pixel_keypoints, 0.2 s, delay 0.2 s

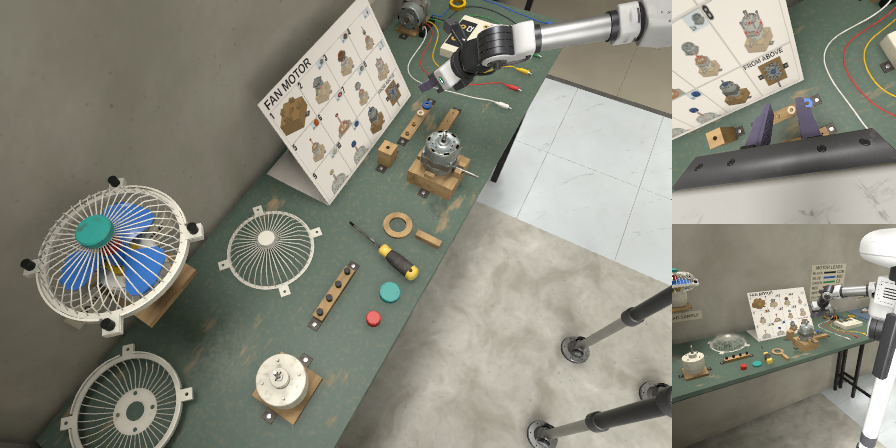R 228 -344 1081, -39 3 92, 70 -63 32, 32. Base. Camera 913, -6 -50 -87

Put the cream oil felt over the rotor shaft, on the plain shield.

R618300570 B500500500
